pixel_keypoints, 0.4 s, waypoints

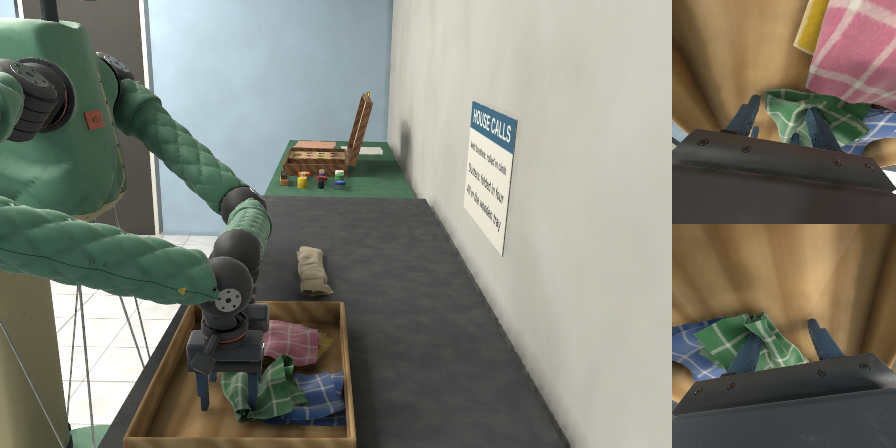R -171 283 963, -3 92 39, -100 -2 -3, 64. L -175 259 1041, -1 100 -8, 100 1 3, 64. Base. Camera 1431, 2 -96 -29

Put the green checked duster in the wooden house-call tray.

R391661499419756499369755499 L400611498421715498375715498 B500500500
